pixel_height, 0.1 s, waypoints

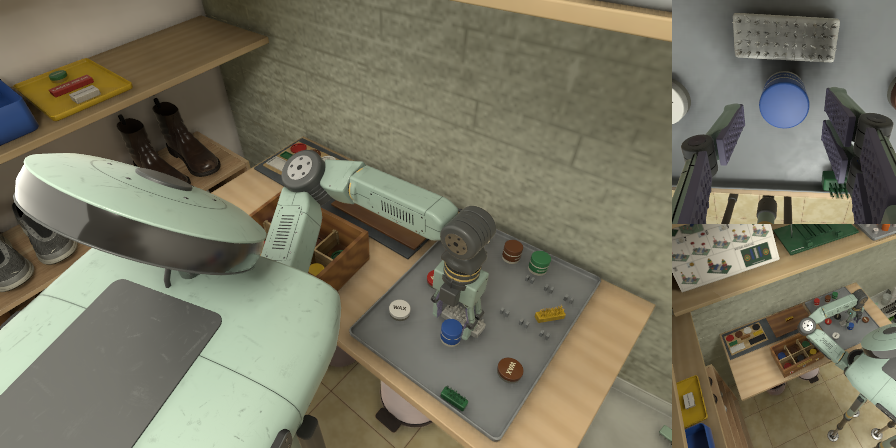R 173 784 531, 0 100 1, 76 0 -64, 60. Base. Camera 864, -6 69 73, 100 8 0

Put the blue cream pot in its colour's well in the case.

R452319072499500500500 B500500500
